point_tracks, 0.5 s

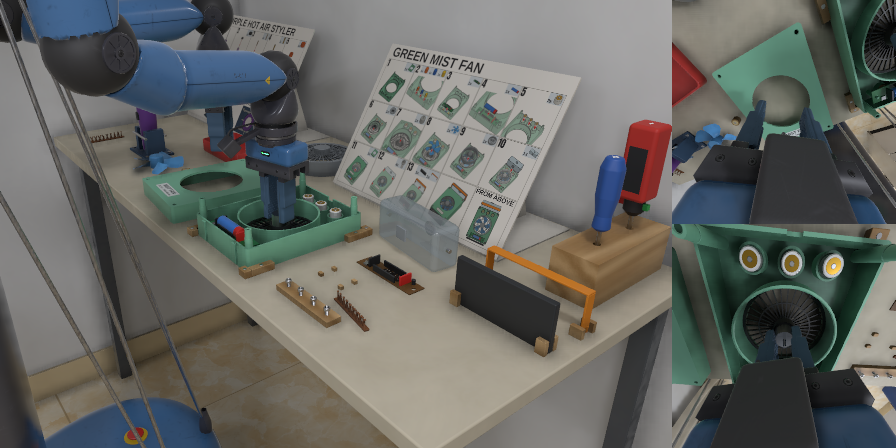R -95 -21 1013, 0 91 42, 79 26 -55, 23. L -212 -157 1137, 1 91 42, -6 42 -90, 50. Base. Camera 451, 0 -91 -42
0: (275.1, 141.1, 0.963)
1: (268.6, 207.5, 1.025)
2: (287.7, 213.8, 1.001)
10: (215.5, 73.9, 1.086)
11: (216.8, 144.6, 1.105)
12: (225.3, 133.4, 1.169)
base: (0.000, 0.000, 0.000)

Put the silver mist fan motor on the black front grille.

0: (275.3, 146.8, 0.966)
1: (270.8, 213.3, 1.026)
2: (285.8, 218.3, 1.008)
10: (215.5, 74.0, 1.086)
11: (216.8, 144.7, 1.105)
12: (225.3, 133.5, 1.168)
